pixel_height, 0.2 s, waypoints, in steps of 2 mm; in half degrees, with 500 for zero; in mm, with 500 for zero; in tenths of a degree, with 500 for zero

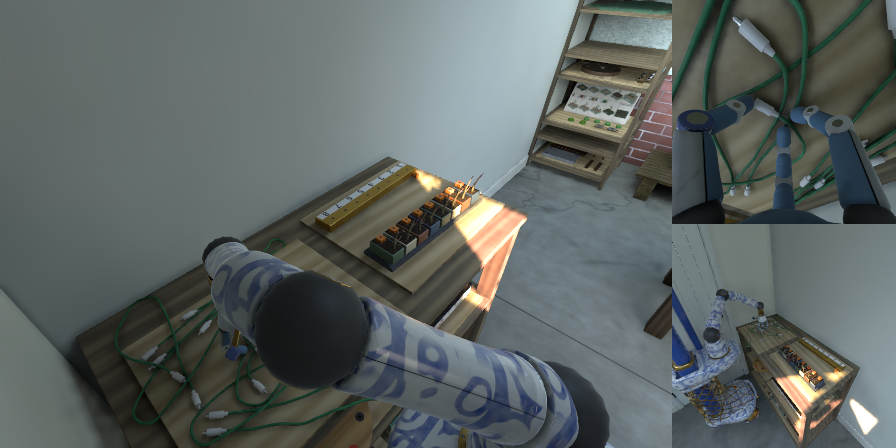R -198 661 429, -2 100 2, -89 -3 46, 38, tips 0 -47 147, 15 9 147, -15 8 147. Base. Camera 1537, -2 63 78, 100 3 0

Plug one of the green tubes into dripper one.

R251344436500500500499t500500500i500500500m500500500 B500500500
